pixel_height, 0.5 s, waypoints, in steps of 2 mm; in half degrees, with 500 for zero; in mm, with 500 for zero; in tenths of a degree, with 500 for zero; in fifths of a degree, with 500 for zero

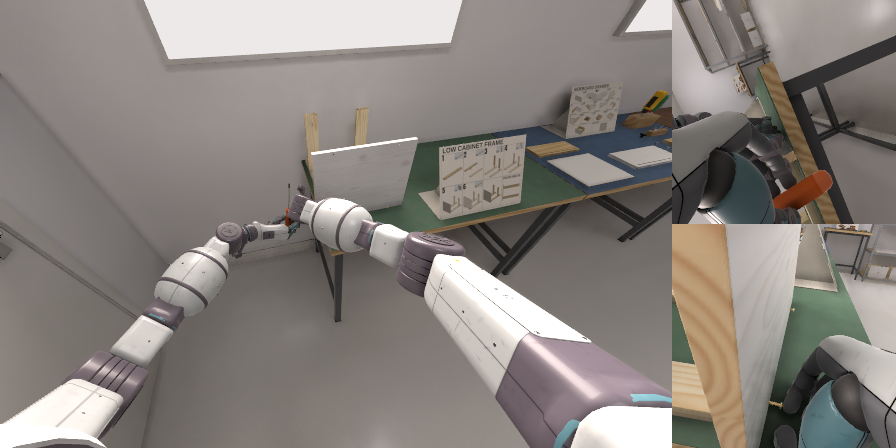R -20 734 716, -9 90 41, 99 4 15, 6, tips 24 39 133, 26 77 135, 9 55 93. L -199 689 693, 20 26 94, -97 -8 22, 19, tips 23 -40 152, 34 -80 154, 9 -80 154. Base. Head 2 46. Camera 1536, 0 72 70, 100 0 0

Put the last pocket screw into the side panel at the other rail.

R330221401500500500501t500500500i500500500m500500500 L286218424500500500486t501481494i499508498m499509496 B500500500
